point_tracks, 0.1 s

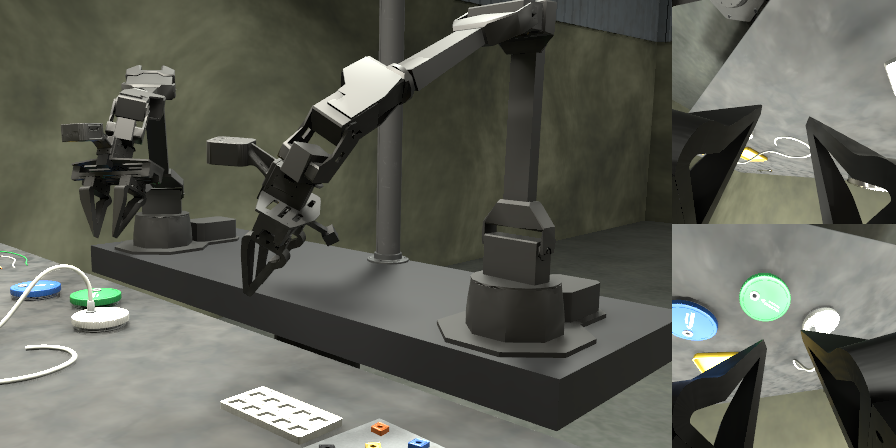R -350 8 1058, -11 95 -28, 92 -1 -39, 34. L -94 63 804, -46 84 30, -18 24 -95, 43. Camera 278, 1 -99 -14
0: (120.2, 155.2, 1.092)
1: (90.3, 228.2, 1.069)
2: (118.5, 228.2, 1.048)
10: (299.6, 188.8, 0.768)
11: (245.4, 286.5, 0.773)
12: (261.4, 269.3, 0.834)

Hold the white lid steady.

0: (119.3, 161.5, 1.083)
1: (87.9, 234.2, 1.053)
2: (115.8, 234.2, 1.035)
10: (273.3, 192.6, 0.784)
11: (215.8, 284.0, 0.795)
12: (237.5, 269.0, 0.852)
